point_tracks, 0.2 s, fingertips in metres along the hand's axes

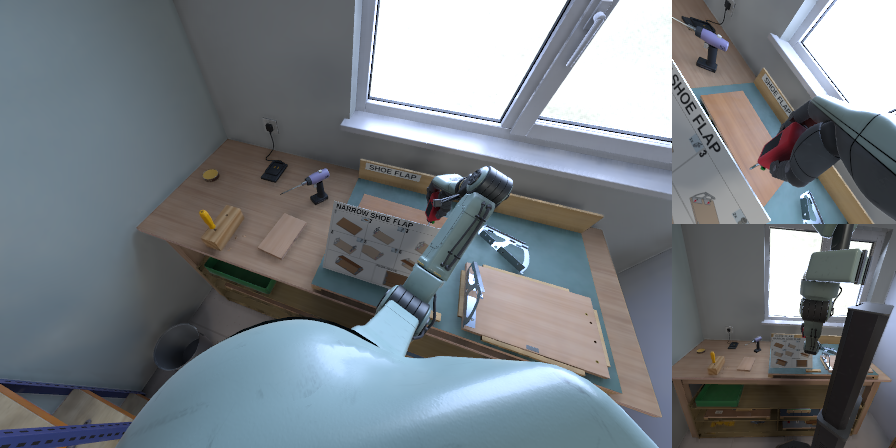R 327 -55 818, 7 56 83, -8 -82 56, 36, tips 19 28 148, 30 82 150, 8 83 149, -14 52 67. Base. Head -26 54. Camera 935, 0 -59 -81
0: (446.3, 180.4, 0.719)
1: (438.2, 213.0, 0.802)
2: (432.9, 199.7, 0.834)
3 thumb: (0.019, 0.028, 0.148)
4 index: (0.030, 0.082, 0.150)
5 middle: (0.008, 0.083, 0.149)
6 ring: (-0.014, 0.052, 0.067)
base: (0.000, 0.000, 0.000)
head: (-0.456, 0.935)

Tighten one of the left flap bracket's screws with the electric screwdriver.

0: (463.9, 185.6, 0.690)
1: (453.4, 216.9, 0.778)
2: (449.9, 206.4, 0.801)
3 thumb: (0.023, 0.065, 0.136)
4 index: (0.029, 0.063, 0.145)
5 middle: (0.007, 0.066, 0.143)
6 ring: (-0.013, 0.052, 0.067)
